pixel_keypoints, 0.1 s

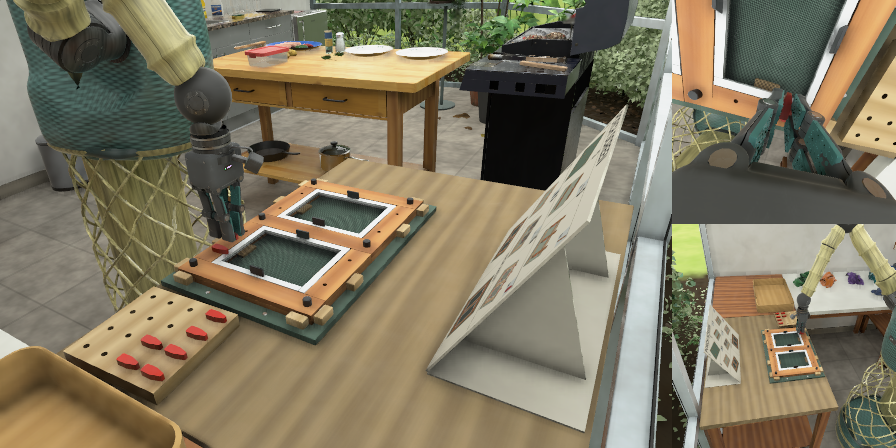R -194 5 877, 5 88 47, -51 43 -75, 13. Base. Camera 493, -5 -88 -48

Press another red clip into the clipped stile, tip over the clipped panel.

R391397548405485540398492551 B500500500
